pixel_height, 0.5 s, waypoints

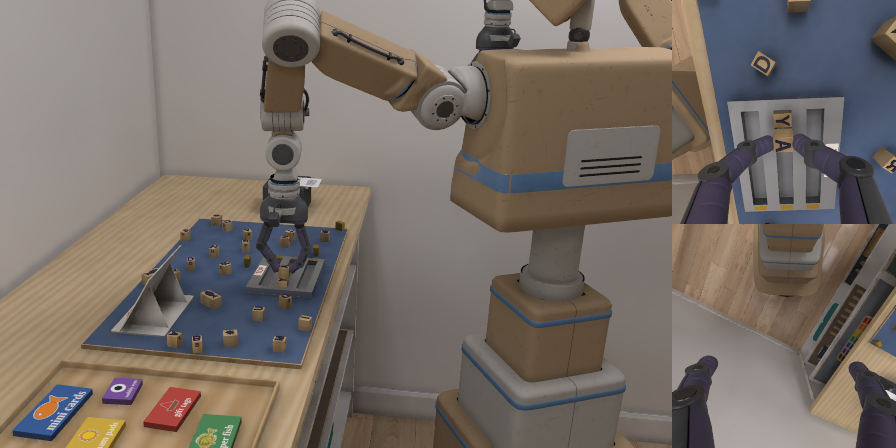R 367 278 1664, 0 100 0, -95 0 -30, 126, tips 0 -74 146, 0 74 147. L -89 569 1295, 0 100 0, -99 0 14, 15, tips 0 16 146, 0 -16 146. Base. Camera 629, 1 35 94, 100 -2 0

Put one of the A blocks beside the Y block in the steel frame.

R490090351500500500500 L283270049500501501485t500490496i500513495 B500500500
